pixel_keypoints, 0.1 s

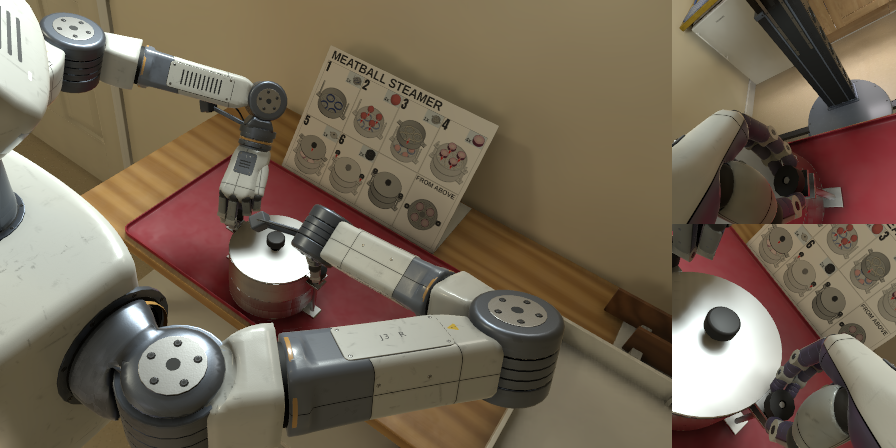R -32 80 1075, -13 70 70, 25 -67 70, 21, tips 13 28 124, 24 64 125, 6 66 125, -11 43 56, -22 42 51. L -189 -18 1146, -12 70 71, 25 -67 70, 22, tips 16 -27 124, 23 -64 125, 6 -63 124, -10 -43 56, -22 -42 51. Base. Camera 952, 12 -69 -71

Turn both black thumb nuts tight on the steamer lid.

R489495500476570508486559495t505518495i499494498m500493497r500500500l501499501 L399414498404481493393491505t498483495i499506498m501504498r500500500l500500500 B500500500
